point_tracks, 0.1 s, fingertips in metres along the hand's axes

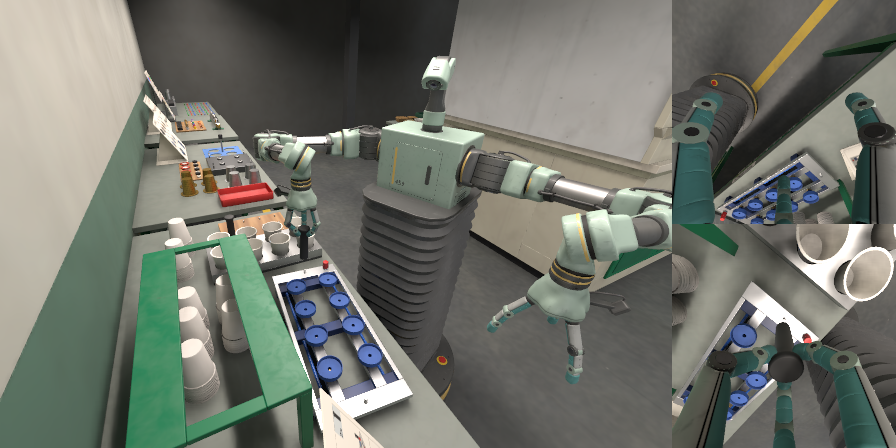R -103 23 974, -1 87 50, 86 -25 45, 22, tips 0 -18 145, 17 10 145, -17 10 145. L 399 226 610, -3 87 49, 18 49 -85, 142, tips 0 82 147, 71 -41 147, -71 -41 147. Base. Camera 708, 2 -87 -49
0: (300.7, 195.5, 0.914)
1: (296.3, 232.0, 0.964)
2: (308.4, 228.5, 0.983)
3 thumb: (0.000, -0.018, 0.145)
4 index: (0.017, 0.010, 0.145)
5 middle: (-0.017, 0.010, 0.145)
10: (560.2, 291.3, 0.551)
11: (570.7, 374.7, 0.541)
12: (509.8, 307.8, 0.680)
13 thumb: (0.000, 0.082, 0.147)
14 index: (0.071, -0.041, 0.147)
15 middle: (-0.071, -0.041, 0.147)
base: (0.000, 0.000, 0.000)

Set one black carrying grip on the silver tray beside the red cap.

0: (299.3, 206.9, 0.933)
1: (298.3, 241.3, 0.988)
2: (306.0, 238.7, 1.000)
3 thumb: (0.000, -0.008, 0.141)
4 index: (0.002, 0.001, 0.137)
5 middle: (0.000, 0.004, 0.137)
10: (560.0, 291.3, 0.551)
11: (570.6, 374.7, 0.541)
12: (509.7, 307.8, 0.680)
